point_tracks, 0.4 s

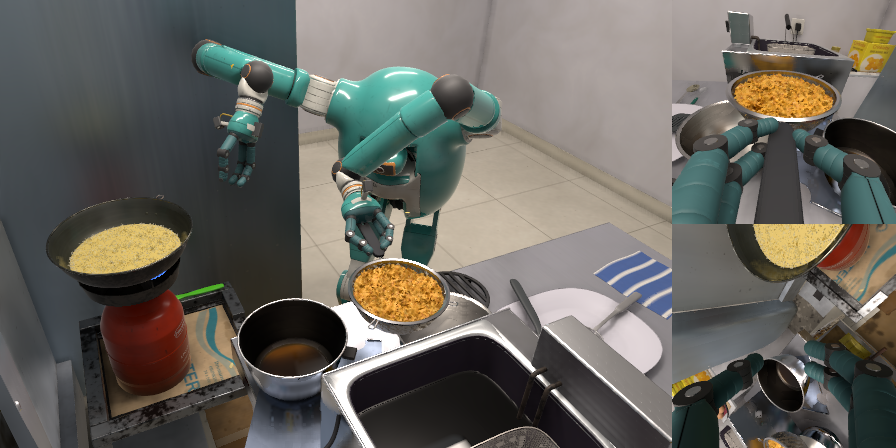R -237 -105 1201, -25 97 -2, 33 11 94, 39, tips 0 -29 146, 12 28 147, -12 28 147. L 84 52 1135, 25 75 -61, -96 10 -27, 7, tips 0 16 144, 12 -14 146, -12 -2 144. Camera 1641, 2 -84 -54
0: (243.4, 124.8, 1.203)
1: (222.7, 173.6, 1.173)
2: (236.3, 178.7, 1.229)
3: (0.000, -0.029, 0.146)
4: (0.012, 0.028, 0.147)
5: (-0.012, 0.028, 0.147)
10: (358.9, 206.2, 1.208)
11: (368.8, 248.1, 1.131)
12: (380.5, 246.7, 1.138)
13: (0.000, 0.016, 0.144)
14: (0.012, -0.014, 0.146)
15: (-0.012, -0.002, 0.144)

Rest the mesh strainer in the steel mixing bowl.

0: (243.5, 124.7, 1.204)
1: (222.7, 173.6, 1.173)
2: (236.4, 178.6, 1.229)
4: (0.012, 0.029, 0.147)
5: (-0.012, 0.027, 0.147)
10: (375.8, 211.7, 1.212)
11: (398.5, 251.3, 1.139)
12: (406.3, 249.2, 1.148)
13: (0.000, -0.006, 0.134)
14: (0.012, 0.004, 0.138)
15: (-0.012, 0.011, 0.137)
